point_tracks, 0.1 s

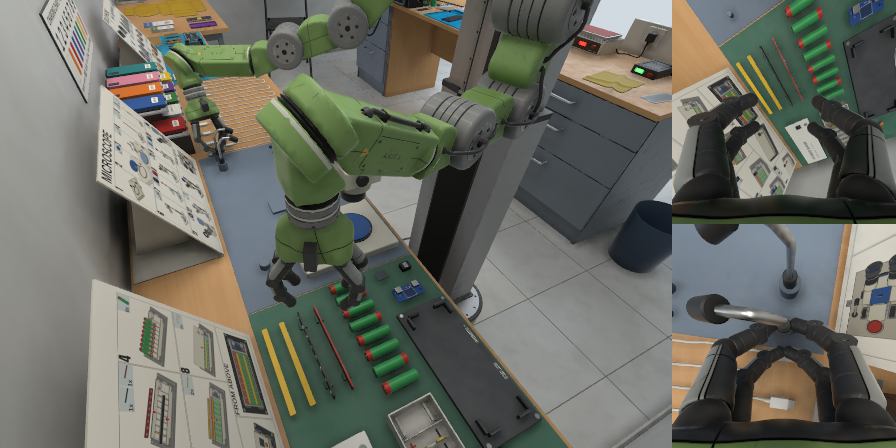R -367 -229 1069, 25 90 36, -83 39 -41, 11, tips 19 -13 147, 18 14 146, -18 5 146, -18 -6 146. L -24 94 496, 1 72 70, 100 5 -6, 59, tips 18 38 147, 18 -37 147, -18 -38 147, -18 38 147. Base. Camera 614, 0 -72 -70
0: (199.7, 108.2, 1.026)
1: (219.8, 146.6, 1.075)
2: (210.1, 149.7, 1.063)
3: (0.019, -0.013, 0.147)
4: (0.018, 0.014, 0.146)
5: (-0.018, 0.005, 0.146)
6: (-0.018, -0.006, 0.146)
10: (313.8, 229.4, 0.412)
11: (345.8, 290.6, 0.494)
12: (290.4, 287.3, 0.498)
13: (0.018, 0.038, 0.147)
14: (0.018, -0.037, 0.147)
15: (-0.018, -0.038, 0.147)
16: (-0.018, 0.038, 0.147)
base: (0.000, 0.000, 0.000)

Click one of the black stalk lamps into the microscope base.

0: (199.6, 108.1, 1.026)
1: (218.0, 147.1, 1.073)
2: (211.7, 149.1, 1.064)
3: (0.019, 0.001, 0.140)
4: (0.018, -0.004, 0.138)
5: (-0.018, -0.011, 0.137)
6: (-0.018, 0.010, 0.138)
10: (313.9, 229.5, 0.412)
11: (345.8, 290.7, 0.494)
12: (290.5, 287.3, 0.498)
14: (0.018, -0.038, 0.147)
